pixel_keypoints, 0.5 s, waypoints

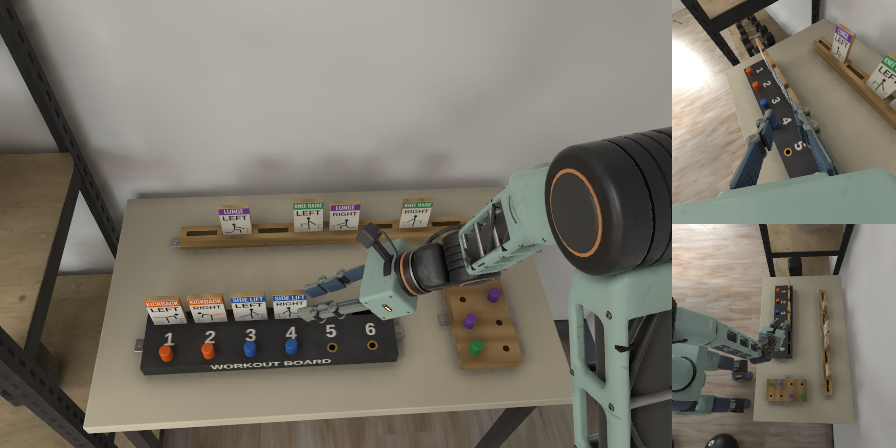R -34 123 902, -75 28 60, 19 -77 61, 32. Base. Camera 1757, 3 -60 -80

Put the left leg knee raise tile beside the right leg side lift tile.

R527415636473479609473448608 B500500500
